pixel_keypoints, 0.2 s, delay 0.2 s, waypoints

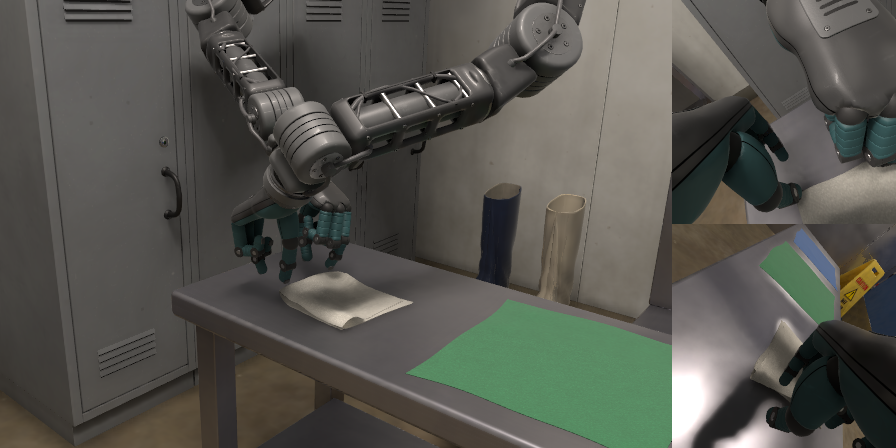R -25 47 981, -13 98 16, 76 20 -62, 16, tips 15 25 124, 15 68 125, 6 44 74, -10 40 66. L -87 62 924, 5 93 36, 75 20 -63, 16, tips 15 -25 124, 15 -69 125, 6 -43 74, -10 -40 66. Camera 831, 2 -95 -30

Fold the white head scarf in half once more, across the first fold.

R497363485476484487503492475t500486500i500514500m501500499r500500499 L459382444479521444449508453t500514500i499487500m500500499r500500500
